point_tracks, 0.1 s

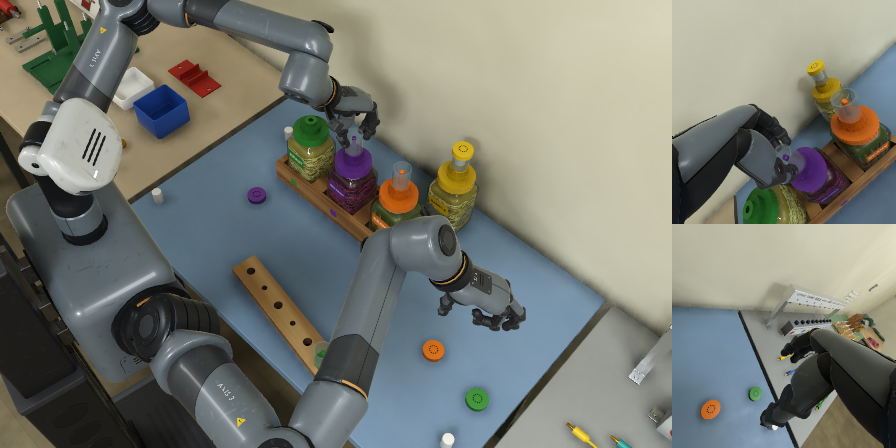R 225 144 1084, -2 60 80, 99 13 -7, 85, tips 17 -4 124, 28 97 125, 6 98 124, -13 40 66. L 39 -173 1330, 0 58 81, -80 49 -34, 30, tips 17 -23 124, 26 -69 125, 6 -71 125, -13 -40 67. Base. Camera 1207, 1 -59 -81
0: (490.3, 271.9, 0.989)
1: (442.3, 307.8, 1.088)
2: (507.9, 317.2, 1.080)
3: (0.017, -0.004, 0.124)
4: (0.028, 0.097, 0.125)
5: (0.006, 0.098, 0.124)
6: (-0.013, 0.040, 0.066)
10: (355.9, 90.3, 1.232)
11: (344.4, 140.9, 1.322)
12: (364.5, 129.7, 1.339)
13: (0.017, -0.023, 0.124)
14: (0.026, -0.069, 0.125)
15: (0.006, -0.071, 0.125)
16: (-0.013, -0.040, 0.067)
base: (0.000, 0.000, 0.000)

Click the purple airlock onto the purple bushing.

0: (490.2, 271.9, 0.989)
1: (442.2, 307.8, 1.088)
2: (507.9, 317.2, 1.080)
10: (356.1, 88.7, 1.229)
11: (348.4, 137.4, 1.322)
12: (360.9, 130.5, 1.332)
13: (0.022, -0.064, 0.107)
14: (0.023, -0.048, 0.118)
15: (0.006, -0.053, 0.117)
16: (-0.013, -0.040, 0.064)
